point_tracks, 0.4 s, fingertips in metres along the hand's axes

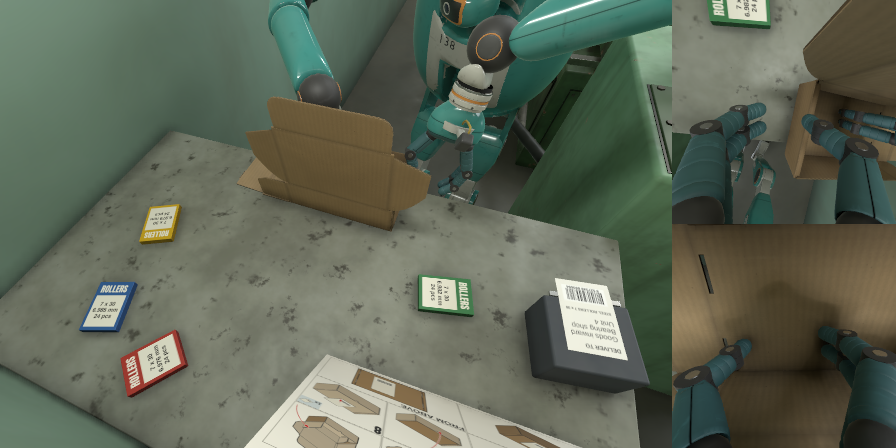R -16 -75 742, 5 58 81, 94 25 -24, 76, tips 0 -45 145, 12 45 146, -12 50 146. L 175 -81 618, -20 73 65, -96 -27 1, 39, tips 0 29 145, 12 -27 147, -12 -28 147. Base. Camera 1378, -5 -58 -81
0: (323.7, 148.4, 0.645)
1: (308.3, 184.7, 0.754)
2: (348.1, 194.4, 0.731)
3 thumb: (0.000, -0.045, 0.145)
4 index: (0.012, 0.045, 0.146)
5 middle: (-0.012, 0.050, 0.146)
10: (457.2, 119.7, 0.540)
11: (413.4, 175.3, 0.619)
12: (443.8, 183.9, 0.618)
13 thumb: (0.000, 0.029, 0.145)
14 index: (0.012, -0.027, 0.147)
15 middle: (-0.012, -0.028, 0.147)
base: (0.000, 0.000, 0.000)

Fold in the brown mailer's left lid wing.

0: (323.9, 154.1, 0.659)
1: (308.2, 188.2, 0.768)
2: (347.5, 198.2, 0.746)
3 thumb: (0.000, -0.047, 0.145)
4 index: (0.012, 0.046, 0.147)
5 middle: (-0.012, 0.047, 0.147)
10: (497.8, 158.9, 0.498)
11: (433.0, 201.9, 0.577)
12: (458.8, 205.3, 0.601)
14 index: (0.012, -0.028, 0.147)
